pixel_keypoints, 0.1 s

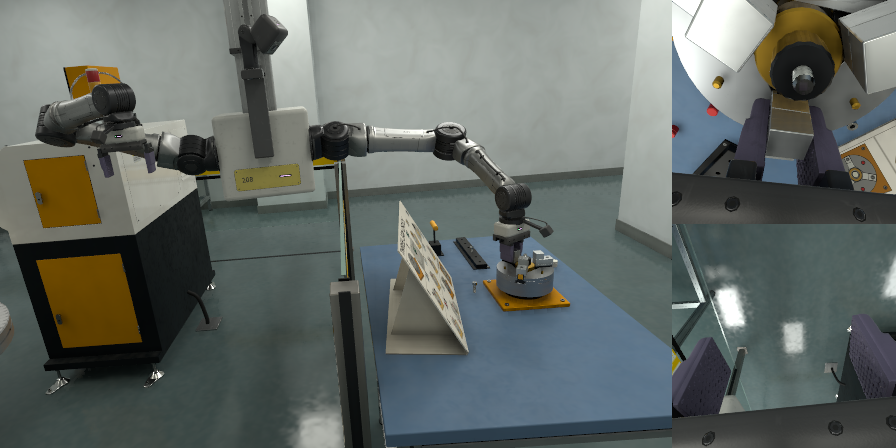R -522 -138 1138, 9 95 30, -99 12 -8, 94. L 508 90 1303, 8 95 30, -87 22 -45, 24. Base. Camera 628, -9 -95 -30

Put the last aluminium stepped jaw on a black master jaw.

R284346500 L674487500665549498680542503 B500500500
